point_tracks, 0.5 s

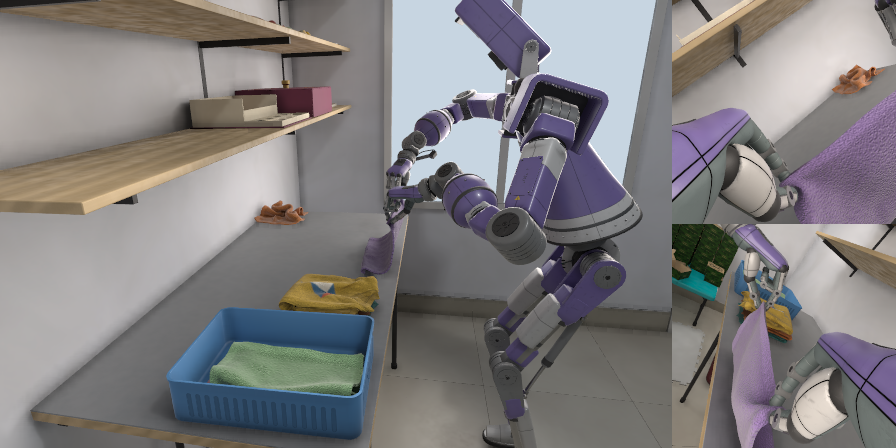R 212 -90 1489, -10 98 15, -58 7 -81, 0, tips 16 40 123, 23 55 126, 7 45 62, -10 43 56. L 162 -15 1270, -32 82 48, 82 50 -30, 0, tips 15 -40 123, 17 -55 124, 6 -45 63, -10 -43 56. Base. Camera 569, -3 -95 -32
0: (400.7, 161.7, 1.471)
1: (397.9, 196.8, 1.497)
2: (395.1, 196.8, 1.481)
3: (0.016, 0.040, 0.123)
4: (0.023, 0.055, 0.126)
5: (0.007, 0.045, 0.062)
6: (-0.010, 0.043, 0.056)
10: (406.8, 182.7, 1.213)
11: (393.2, 219.5, 1.267)
12: (387.4, 216.2, 1.273)
13: (0.015, -0.040, 0.123)
14: (0.017, -0.055, 0.124)
15: (0.006, -0.045, 0.063)
16: (-0.010, -0.043, 0.056)
base: (0.000, 0.000, 0.000)

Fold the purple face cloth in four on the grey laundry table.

0: (408.6, 171.3, 1.471)
1: (407.1, 205.9, 1.501)
2: (405.3, 206.5, 1.483)
3: (0.017, 0.057, 0.116)
4: (0.020, 0.038, 0.117)
5: (0.007, 0.045, 0.063)
6: (-0.010, 0.042, 0.056)
10: (417.9, 194.1, 1.216)
11: (404.5, 230.8, 1.270)
12: (398.5, 227.5, 1.276)
13: (0.017, -0.054, 0.118)
14: (0.019, -0.039, 0.117)
